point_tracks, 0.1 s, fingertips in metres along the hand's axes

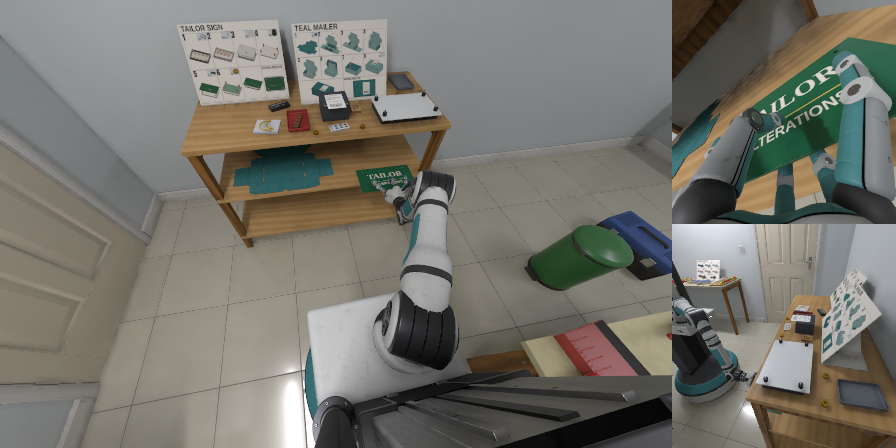R 277 -216 1183, -16 -70 69, 3 70 72, 25, tips 0 -12 147, 86 -28 146, 14 21 155, -12 22 155, -86 -27 146. Base. Head -11 55. Camera 1363, 0 -57 -82
0: (395.4, 196.3, 1.100)
1: (388.1, 178.6, 1.167)
2: (386.9, 185.7, 1.199)
3 thumb: (0.000, -0.012, 0.147)
4 index: (0.086, -0.028, 0.146)
5 middle: (0.014, 0.021, 0.155)
6 ring: (-0.012, 0.022, 0.155)
7 little: (-0.086, -0.027, 0.146)
base: (0.000, 0.000, 0.000)
head: (-0.200, 0.964)

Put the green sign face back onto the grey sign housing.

0: (395.4, 193.6, 1.096)
1: (387.9, 176.6, 1.166)
2: (386.8, 183.9, 1.198)
3 thumb: (0.000, -0.011, 0.146)
4 index: (0.085, -0.027, 0.147)
5 middle: (0.014, 0.020, 0.155)
6 ring: (-0.013, 0.022, 0.155)
7 little: (-0.085, -0.028, 0.147)
